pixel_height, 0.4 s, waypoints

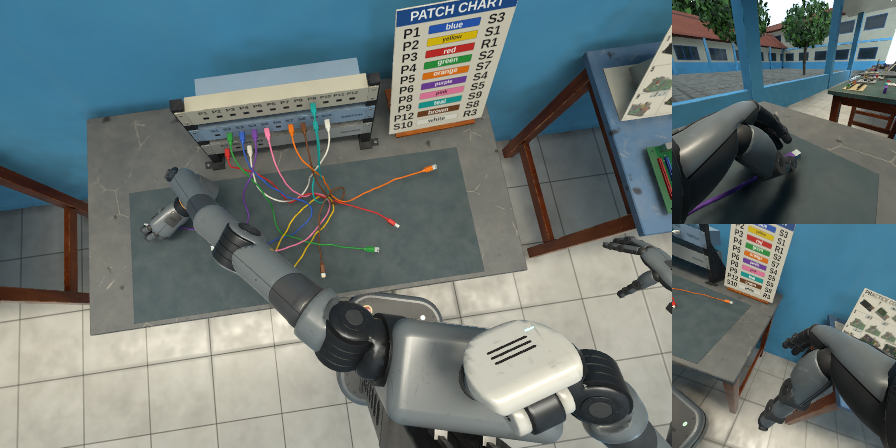R 676 972 101, -30 95 -4, -6 2 100, 96, tips 17 -13 122, 29 106 123, 6 107 125, -18 107 121. L -554 1163 254, -67 74 7, 39 27 88, 20, tips 17 -28 123, 25 -65 125, 6 -65 125, -13 -40 67. Base. Camera 1196, 0 98 21, 100 0 0

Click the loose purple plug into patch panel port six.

R617268224501501500500t500500500i500500500m500500500r500500500 L152224018500500502501t500500500i500500500m500500500r500500500 B500500500
